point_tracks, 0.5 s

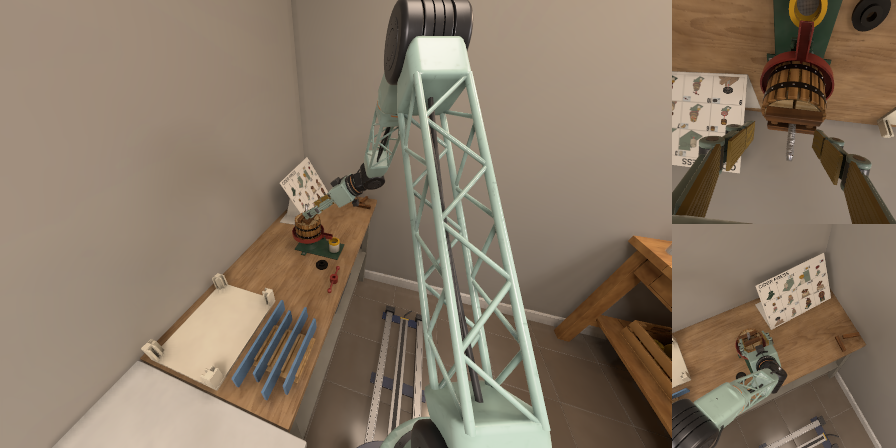R -106 -72 1057, -72 33 61, -38 54 -75, 99. Base. Head -20 36. Camera 1601, 0 -81 -58
0: (330.5, 197.3, 0.984)
1: (317.9, 201.6, 1.101)
2: (306.5, 214.1, 1.012)
base: (0.000, 0.000, 0.000)
head: (-0.351, 0.621)

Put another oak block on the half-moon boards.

0: (344.5, 190.4, 1.000)
1: (333.8, 197.7, 1.112)
2: (326.0, 201.9, 1.078)
